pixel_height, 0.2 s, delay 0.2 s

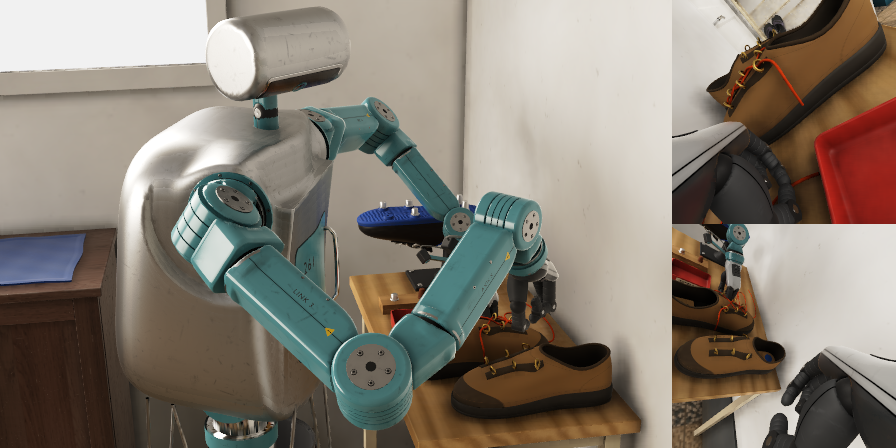R 268 583 1215, 1 100 -2, 63 1 78, 4, tips 18 33 107, 18 61 108, 6 43 74. L 269 819 1687, 0 100 0, -42 0 91, 0, tips 18 -39 107, 19 -51 108, 7 -44 70. Base. Camera 817, -1 32 95, 100 2 0

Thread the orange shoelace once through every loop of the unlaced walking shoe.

R541332213490473494501t500500500i499499500m500500500 L482307060497498499501t501494497i501505498m500500496 B500500500
